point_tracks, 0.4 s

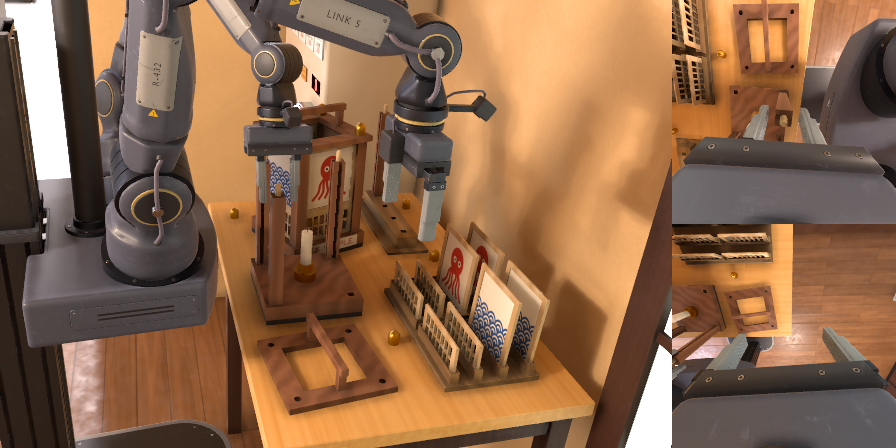R 97 -17 933, -7 89 44, 32 44 -84, 110. L -100 -51 1203, -1 97 25, -96 6 -26, 44. Base. Camera 756, 6 -89 -44
0: (417.6, 125.8, 0.880)
1: (388.2, 191.2, 0.988)
2: (427.9, 232.2, 0.879)
10: (276.7, 124.9, 1.173)
11: (259.4, 194.7, 1.195)
12: (295.3, 193.0, 1.212)
base: (0.000, 0.000, 0.000)

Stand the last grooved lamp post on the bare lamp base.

0: (417.5, 125.6, 0.880)
1: (388.3, 191.2, 0.987)
2: (428.0, 232.0, 0.878)
10: (281.7, 94.1, 1.164)
11: (264.9, 165.2, 1.185)
12: (300.6, 163.4, 1.205)
